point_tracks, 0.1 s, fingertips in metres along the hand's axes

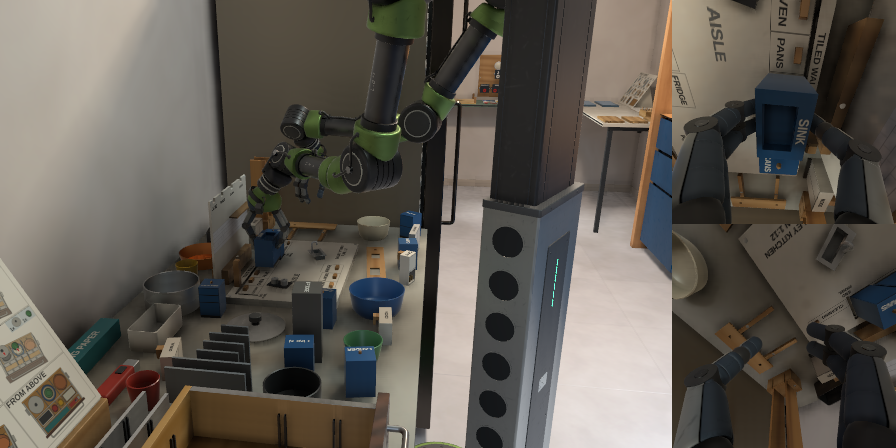R -69 -84 1749, -2 95 31, -63 23 -74, 49, tips 0 -33 145, 12 33 146, -12 33 146. L -185 46 1589, 2 95 32, -99 -4 16, 44, tips 0 30 145, 12 -31 146, -12 -31 147. Base. Camera 640, 0 -95 -32
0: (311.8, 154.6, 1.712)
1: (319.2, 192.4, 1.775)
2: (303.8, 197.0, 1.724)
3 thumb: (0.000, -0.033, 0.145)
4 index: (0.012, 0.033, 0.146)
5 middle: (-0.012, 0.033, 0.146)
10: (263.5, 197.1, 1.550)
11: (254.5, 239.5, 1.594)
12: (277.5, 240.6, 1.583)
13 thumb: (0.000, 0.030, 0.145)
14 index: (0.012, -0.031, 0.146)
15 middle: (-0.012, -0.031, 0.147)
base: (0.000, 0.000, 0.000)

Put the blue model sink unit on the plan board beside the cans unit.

10: (263.7, 198.8, 1.552)
11: (257.2, 241.2, 1.595)
12: (275.0, 242.0, 1.587)
13 thumb: (0.000, 0.010, 0.138)
14 index: (0.012, -0.014, 0.142)
15 middle: (-0.012, -0.014, 0.142)
